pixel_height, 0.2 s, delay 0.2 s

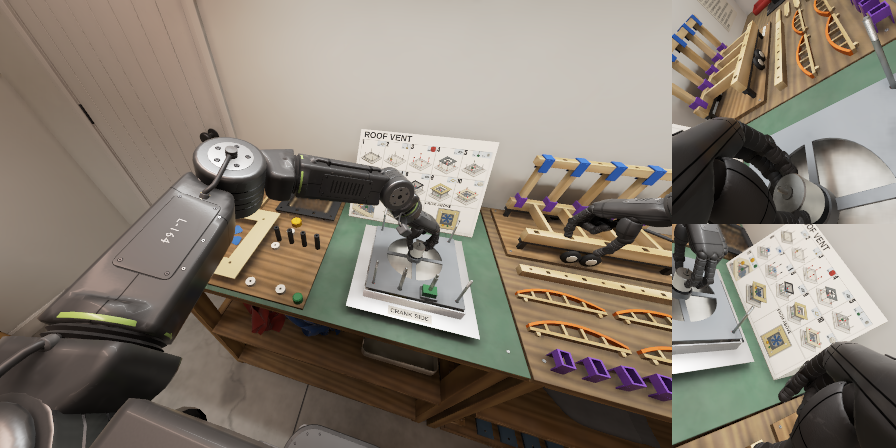R 475 317 292, -1 100 -1, -35 0 94, 24, tips 13 14 105, 13 65 106, 5 37 62, -8 33 56, -18 32 50. L 210 431 381, 0 100 0, -99 0 -12, 25, tips 12 -20 104, 20 -58 105, 5 -57 105, -8 -36 47, -18 -35 43. Base. Camera 543, 0 68 73, 100 0 0

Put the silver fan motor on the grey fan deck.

R583241226500500500501t500500500i500500500m500500499r500500500l500500500 L417245111497500500485t502479493i499510497m499509497r500500500l500500500 B500500500
